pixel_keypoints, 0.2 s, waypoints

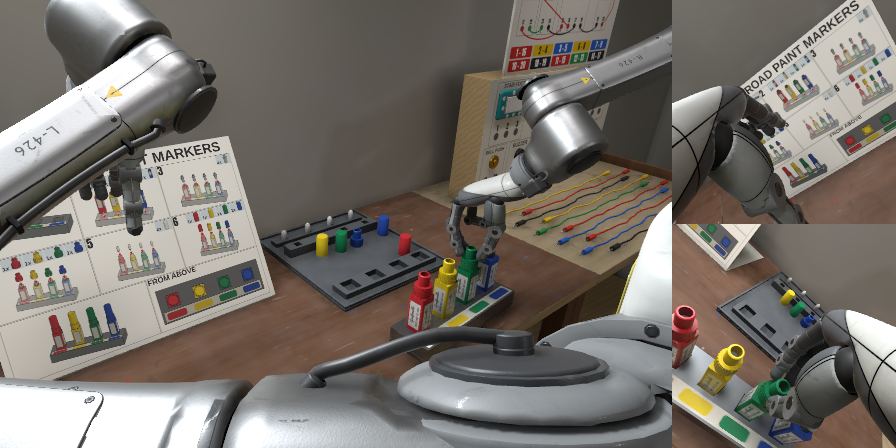R 226 42 834, -2 90 44, -74 -31 60, 18, tips 16 34 135, 26 67 136, 7 68 135, -11 44 71. L -256 -24 609, -3 90 44, 61 36 -70, 104, tips 9 10 133, 25 -112 135, 7 -113 135, -11 -113 131. Base. Camera 530, 3 -90 -44

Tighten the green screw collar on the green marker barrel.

R645436501639540507628534494t500503500i500494500m500498500r500500500 L270322501 B500500500
